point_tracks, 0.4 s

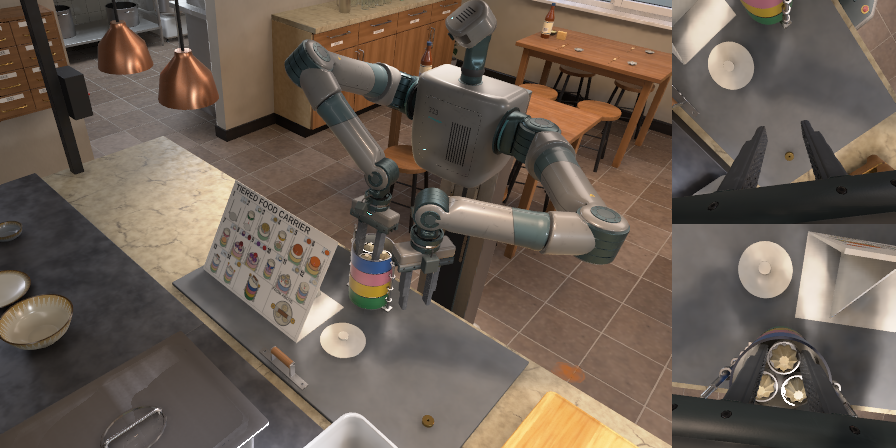R 85 95 1445, -12 85 51, -73 -43 54, 46. L 184 179 1219, -4 81 59, 96 -13 25, 49. Base. Camera 1102, 4 -81 -59
0: (372.4, 220.2, 1.384)
1: (374.7, 262.7, 1.428)
2: (356.7, 251.8, 1.463)
10: (421.0, 260.1, 1.148)
11: (427.3, 297.0, 1.228)
12: (400.2, 302.0, 1.210)
base: (0.000, 0.000, 0.000)

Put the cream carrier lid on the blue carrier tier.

0: (373.0, 214.3, 1.373)
1: (377.2, 258.4, 1.413)
2: (355.4, 245.3, 1.455)
10: (420.9, 260.0, 1.148)
11: (427.3, 296.9, 1.228)
12: (400.2, 302.0, 1.210)
